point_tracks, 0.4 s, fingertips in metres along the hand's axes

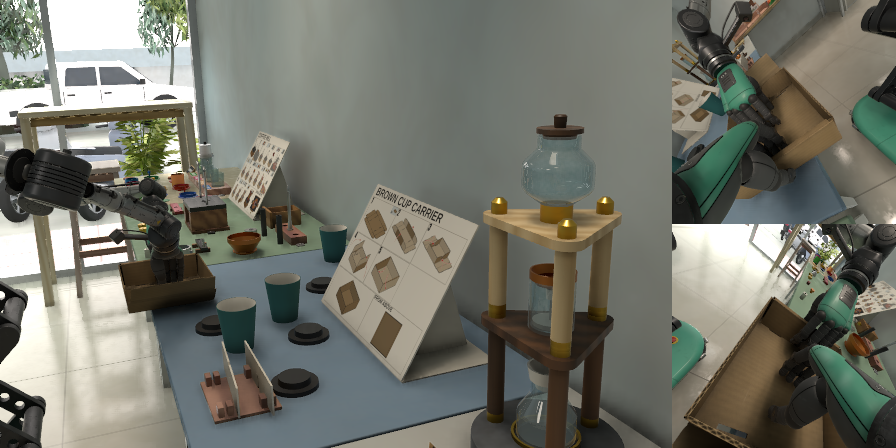R -417 161 1584, 3 97 26, -28 -24 93, 44, tips 13 15 125, 20 76 127, 4 73 126, -12 71 122, -28 72 109. L -462 123 1703, 4 97 25, -35 -22 91, 25, tips 15 -34 126, 21 -75 126, 4 -72 124, -13 -76 122, -30 -91 109. Base. Camera 557, -4 -97 -25
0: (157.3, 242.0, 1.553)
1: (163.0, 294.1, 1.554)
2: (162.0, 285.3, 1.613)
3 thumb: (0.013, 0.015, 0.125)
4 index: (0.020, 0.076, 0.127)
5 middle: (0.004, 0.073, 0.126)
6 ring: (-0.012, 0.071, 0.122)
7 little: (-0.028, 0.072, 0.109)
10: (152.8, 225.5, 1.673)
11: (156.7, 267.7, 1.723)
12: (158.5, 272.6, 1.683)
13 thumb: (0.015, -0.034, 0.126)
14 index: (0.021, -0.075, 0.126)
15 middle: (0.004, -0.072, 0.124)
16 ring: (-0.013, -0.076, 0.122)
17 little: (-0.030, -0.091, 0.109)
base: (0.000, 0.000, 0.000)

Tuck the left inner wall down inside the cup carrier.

0: (157.5, 248.9, 1.554)
1: (162.6, 299.7, 1.561)
2: (162.0, 293.4, 1.605)
3 thumb: (0.017, 0.027, 0.124)
4 index: (0.021, 0.068, 0.125)
5 middle: (0.004, 0.070, 0.126)
6 ring: (-0.012, 0.072, 0.122)
10: (155.6, 230.0, 1.645)
11: (157.5, 266.0, 1.719)
12: (159.6, 274.2, 1.686)
13 thumb: (0.015, -0.033, 0.124)
14 index: (0.021, -0.073, 0.126)
15 middle: (0.004, -0.065, 0.124)
16 ring: (-0.013, -0.074, 0.122)
17 little: (-0.031, -0.094, 0.108)
